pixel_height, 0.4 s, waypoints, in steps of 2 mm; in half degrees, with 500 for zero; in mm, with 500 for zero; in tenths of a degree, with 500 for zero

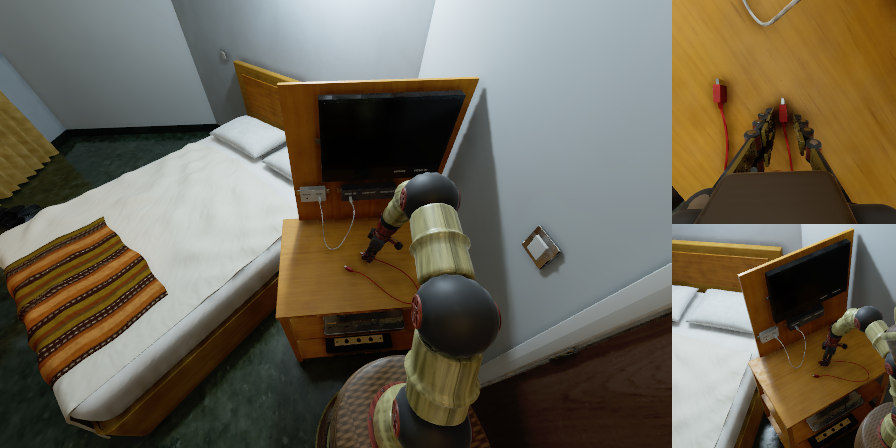R 151 954 647, -19 98 10, 47 0 88, 29. Base. Camera 1741, 0 75 66, 100 0 0

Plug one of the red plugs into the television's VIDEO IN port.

R368254391500500500500
